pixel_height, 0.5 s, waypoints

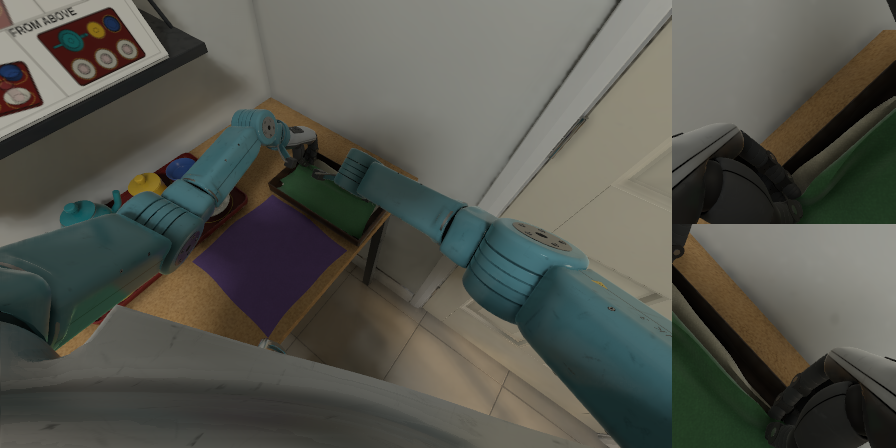R 81 577 437, 0 100 0, 52 0 85, 0, tips 16 44 122, 21 56 124, 4 55 123. L -77 578 557, 4 100 6, -60 7 -80, 0, tips 15 -43 122, 21 -55 125, 4 -54 124. Base. Head 15 58. Camera 608, 0 85 53, 100 0 0

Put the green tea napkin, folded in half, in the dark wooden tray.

R369195030t501506498i499493497m500500500 L306161030t501492497i499508497m500503498 B500500500
